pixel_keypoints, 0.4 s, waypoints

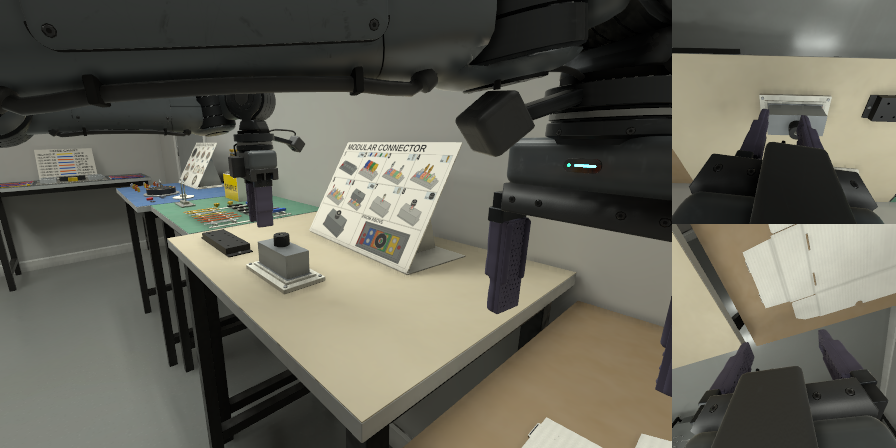R 162 68 228, 2 97 25, 50 20 -84, 94. L -141 -13 630, 3 97 25, -48 -21 85, 42. Base. Camera 280, -2 -97 -25

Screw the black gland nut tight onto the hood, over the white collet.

done
